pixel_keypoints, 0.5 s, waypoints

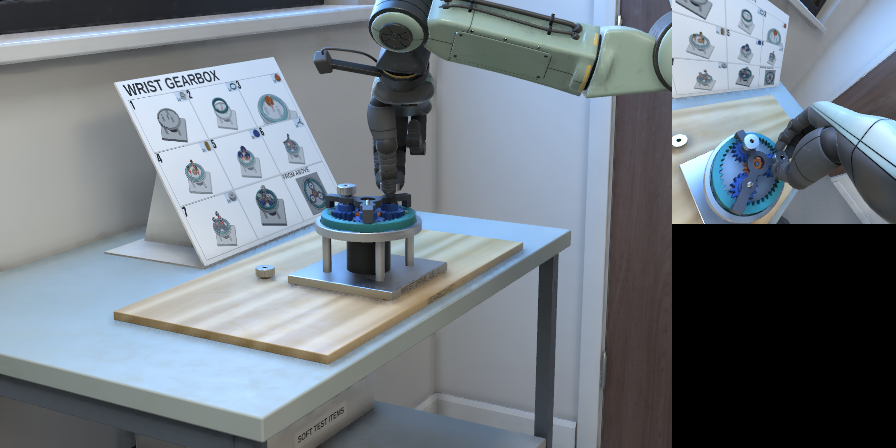R 72 -60 1515, 1 96 26, 8 -26 96, 16, tips 19 37 148, 30 73 149, 8 72 149, -13 52 67. Camera 451, -2 -97 -24

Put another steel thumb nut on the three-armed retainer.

R550301501549435506555430495t503516495i499494498m499491496r500500500
